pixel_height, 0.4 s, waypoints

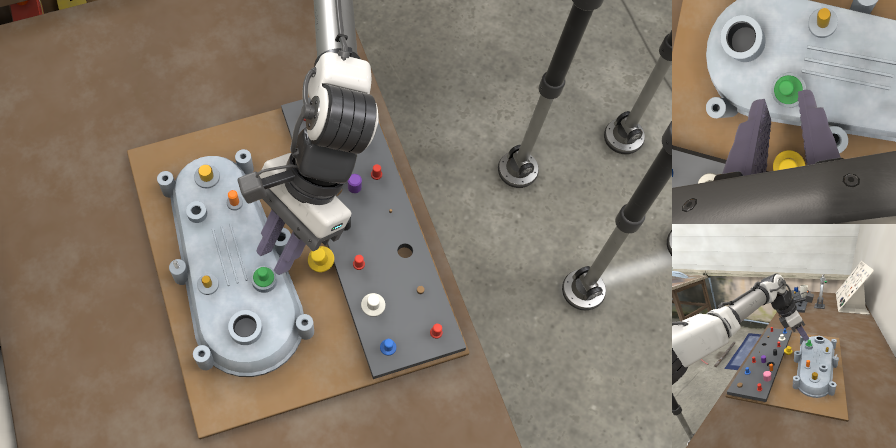R -90 1034 433, -38 85 -35, -66 2 75, 24. Base. Camera 1134, -1 91 42, 100 1 0

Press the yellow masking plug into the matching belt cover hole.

R323232084503497487510 B500500500
